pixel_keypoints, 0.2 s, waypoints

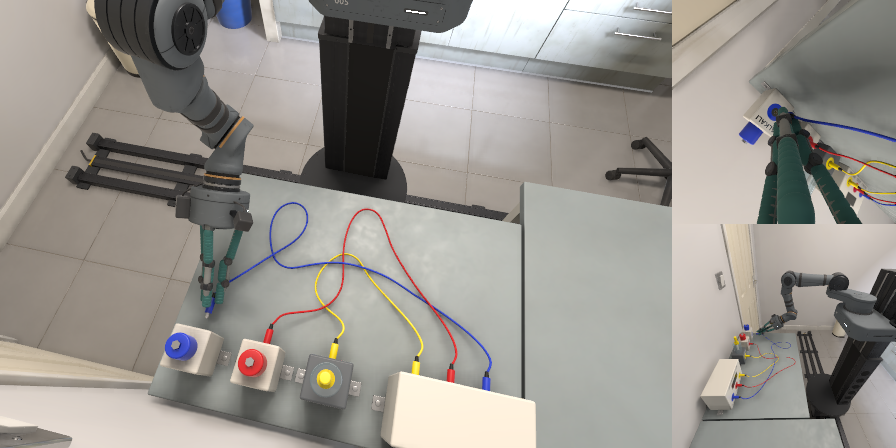R -230 133 673, -15 98 14, 8 -13 99, 15. Base. Camera 722, 0 -42 -91

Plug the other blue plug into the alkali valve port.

R381516500371613512376607490 B500500499
